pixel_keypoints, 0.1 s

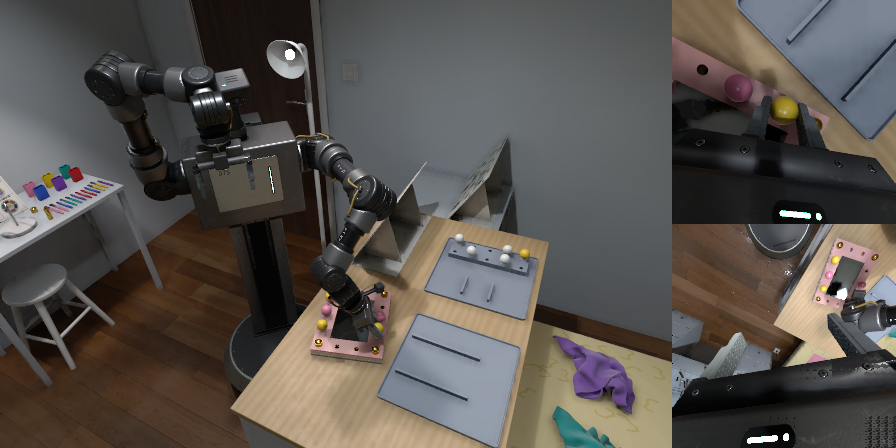R -274 -90 1088, 6 81 59, 96 -21 18, 110. L 127 320 1308, 53 67 52, 6 58 -81, 33. Base. Camera 1100, -6 -81 -59

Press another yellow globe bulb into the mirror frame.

R382382500 L521625504541666507539650501 B500500500
